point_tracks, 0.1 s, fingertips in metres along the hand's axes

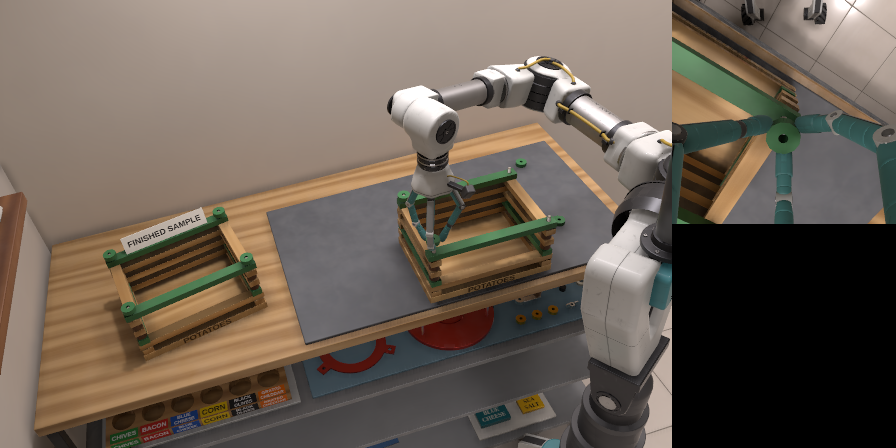R 207 33 1360, 11 74 66, -95 27 -15, 23, tips 0 -18 199, 14 9 199, -17 10 199. Base. Camera 1144, -11 -74 -66
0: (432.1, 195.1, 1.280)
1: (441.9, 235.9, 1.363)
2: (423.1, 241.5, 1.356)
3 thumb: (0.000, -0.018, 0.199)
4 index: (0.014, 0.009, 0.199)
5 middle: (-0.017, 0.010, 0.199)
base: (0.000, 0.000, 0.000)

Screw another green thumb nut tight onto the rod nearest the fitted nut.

0: (433.0, 197.5, 1.281)
1: (439.2, 238.8, 1.363)
2: (427.0, 242.5, 1.359)
3 thumb: (0.000, -0.007, 0.195)
4 index: (0.000, 0.002, 0.194)
5 middle: (-0.001, 0.000, 0.193)
